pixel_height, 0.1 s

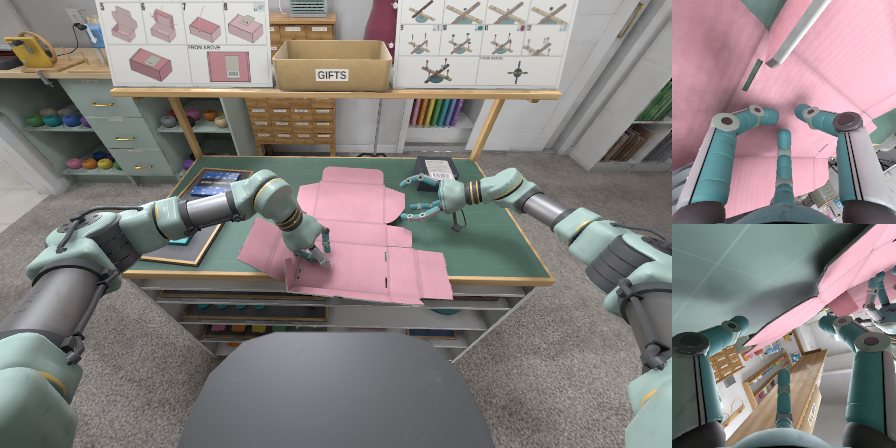R 209 477 545, -84 45 30, -54 -72 -43, 88, tips 0 -52 146, 45 26 147, -45 26 146. L -38 527 390, 40 91 4, 47 -25 85, 25, tips 0 23 147, 13 -8 142, -20 -11 146. Base. Head 0 46. Camera 544, 0 72 69, 100 0 0

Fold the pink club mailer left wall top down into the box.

R396203058500500500501t500500500i500500500m500500500 L320260000499500499534t500500500i545475507m500500500 B500500500 E500500
